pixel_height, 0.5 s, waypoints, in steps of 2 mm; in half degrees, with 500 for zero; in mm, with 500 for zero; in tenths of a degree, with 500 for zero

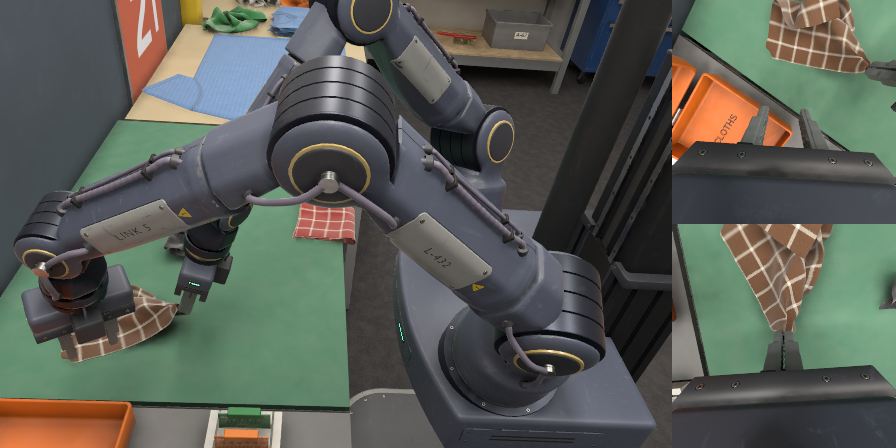R -194 644 597, -30 95 0, 0 -1 100, 2. L -281 573 455, -14 97 18, 85 2 53, 40. Base. Camera 1443, 5 61 79, 100 -7 0

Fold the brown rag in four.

R186302400500500499498 L075321429499461502500 B500501500
